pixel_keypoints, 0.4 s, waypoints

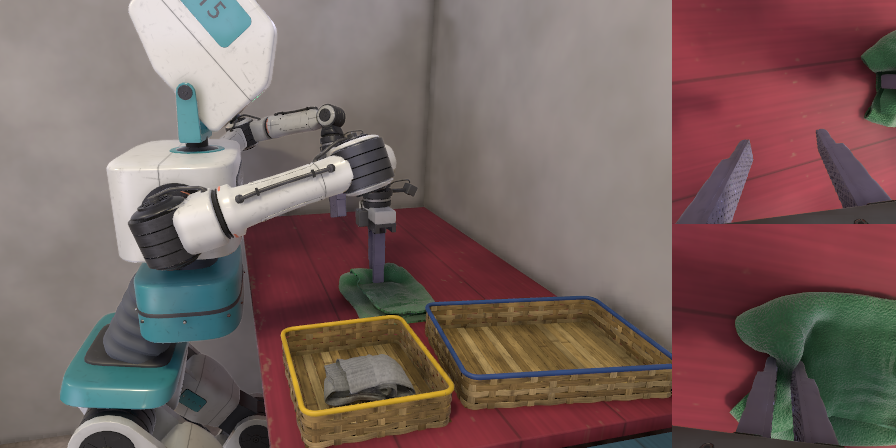R 93 118 1125, 2 97 25, 23 24 -94, 15. L 6 -31 1314, 7 100 0, 22 -2 -98, 70. Base. Camera 474, 0 -95 -30

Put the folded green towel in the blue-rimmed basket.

R540497495538569492541576499 L498415500505480500498482500 B500500500
